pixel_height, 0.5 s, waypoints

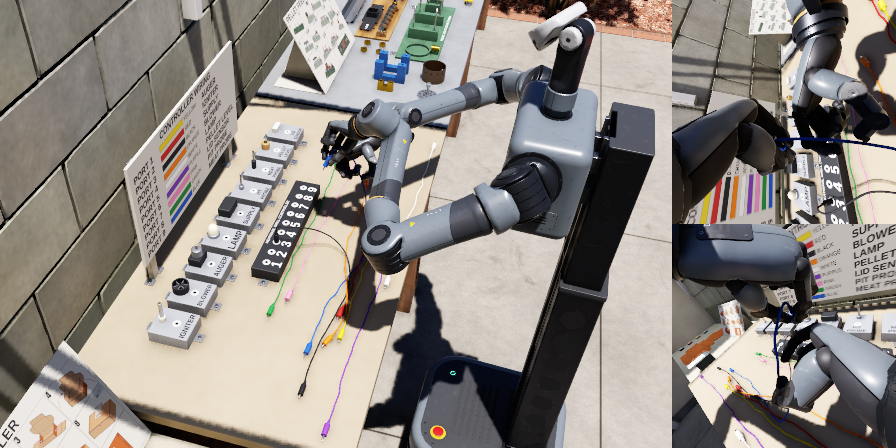R 88 1176 1496, 3 50 -87, -100 5 -1, 11, tips 18 27 108, 26 65 109, 6 44 74, -13 40 66. L 18 1120 1516, -48 87 -15, 30 1 -95, 3, tips 17 -35 123, 24 -54 125, 6 -55 125, -14 -43 56. Base. Camera 1361, 2 66 75, 100 -3 0

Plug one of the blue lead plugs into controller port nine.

R373184171536520491501i500500500m500500500r500501499 L310147203519507462497t501484494i500506497m500510495r500501501
